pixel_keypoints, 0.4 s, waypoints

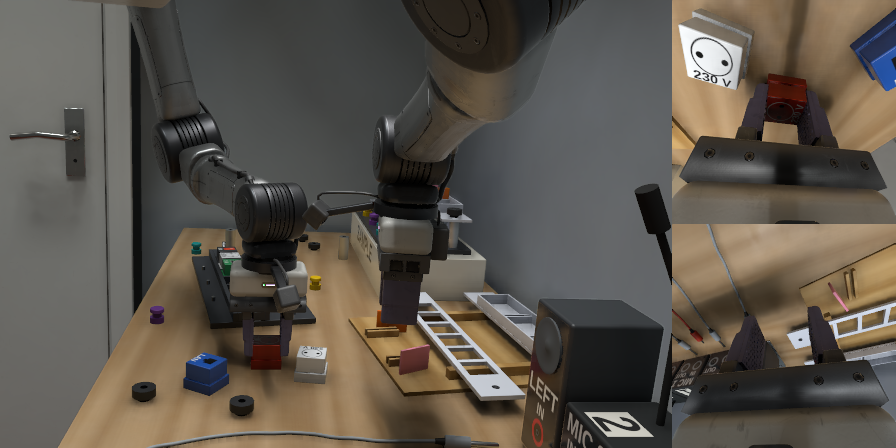R 70 90 729, -6 98 21, 4 -21 98, 49. L -90 154 841, -5 98 21, -99 -3 -13, 34. Camera 362, 6 -98 -21

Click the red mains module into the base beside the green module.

R569461499 L433519495423652498438652492
